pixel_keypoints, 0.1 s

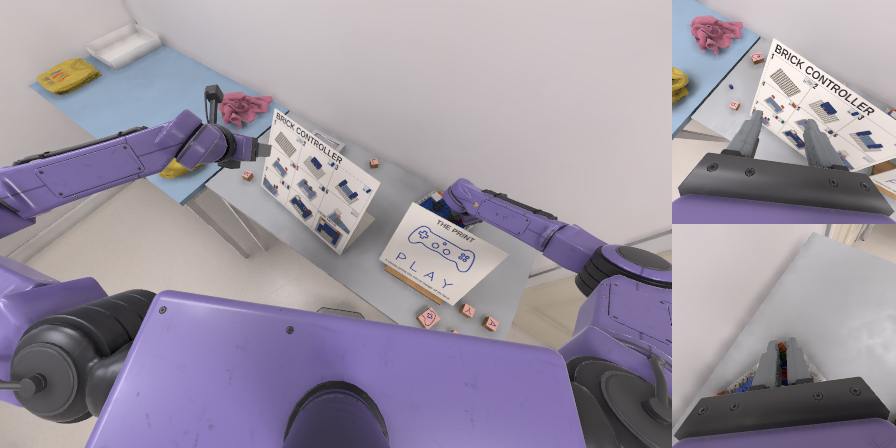R 465 -18 805, 58 29 76, 12 90 -43, 14. L -202 -188 579, 17 -25 95, 97 23 -11, 58. Base. Head 8 64. Camera 768, 0 -44 -90

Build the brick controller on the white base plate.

R628473507632488503634496510 L389379503433389503404379502 B500500500
